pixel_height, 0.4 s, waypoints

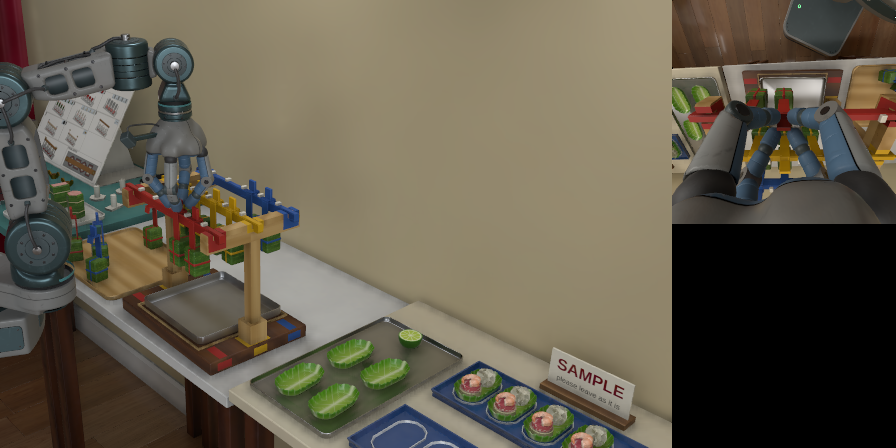R -274 573 1437, 0 100 0, 7 0 100, 20, tips 0 -19 157, 19 0 157, 0 19 157, -19 0 157. Base. Camera 879, 1 39 92, 100 -3 0

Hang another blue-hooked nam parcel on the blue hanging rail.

R172143410506505485503t500499500i501500500m500502500r498500500 B500500500
